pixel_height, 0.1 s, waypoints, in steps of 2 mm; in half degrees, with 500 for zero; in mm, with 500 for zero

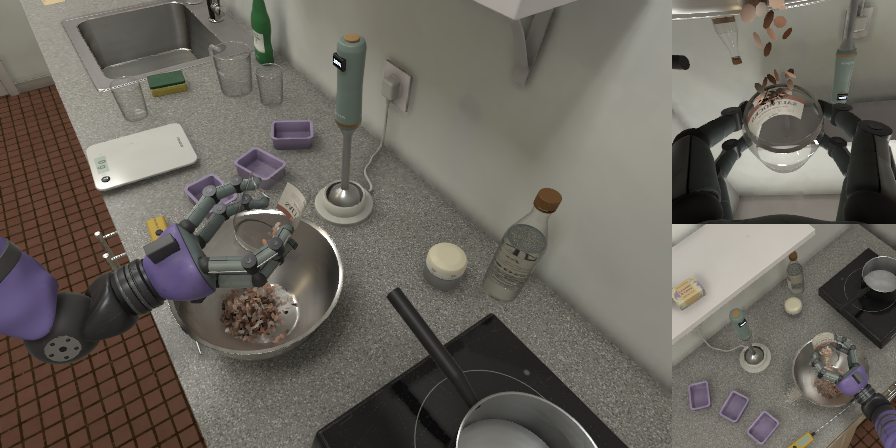R -73 383 352, 85 -18 50, -52 -9 85, 58, tips 19 -37 146, 18 37 146, -18 40 146, -18 -40 146. Camera 1432, 1 75 67, 100 -2 0

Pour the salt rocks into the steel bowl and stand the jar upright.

R268220521501500492486t500528493i500459486m500458486r500542487
